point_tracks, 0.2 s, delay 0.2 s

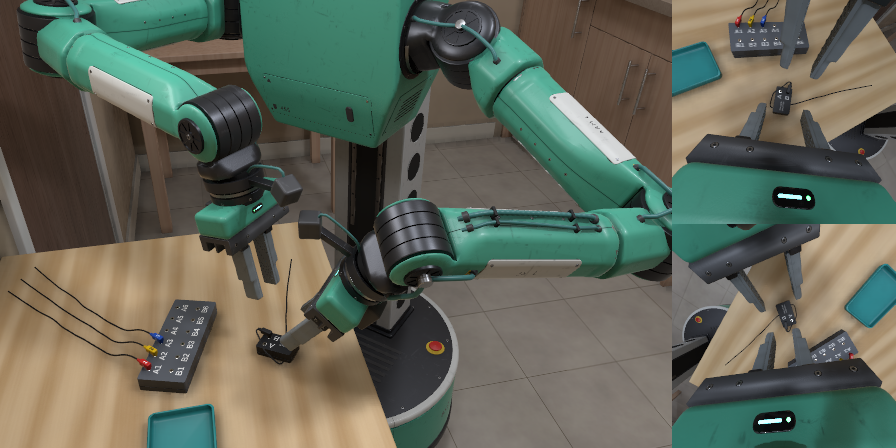R -93 72 750, 17 88 45, -52 46 -72, 25. L -43 126 749, -59 51 62, 37 -51 77, 51. Camera 578, 1 -84 -55
0: (237.9, 194.7, 0.696)
1: (271.4, 271.2, 0.766)
2: (249.6, 290.3, 0.734)
10: (359.8, 279.7, 0.674)
11: (312.5, 305.2, 0.777)
12: (288.9, 341.6, 0.722)

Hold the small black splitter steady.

0: (237.8, 194.8, 0.696)
1: (271.4, 271.3, 0.766)
2: (249.6, 290.4, 0.734)
10: (340.8, 298.6, 0.699)
11: (296.4, 324.3, 0.797)
12: (276.2, 354.6, 0.752)
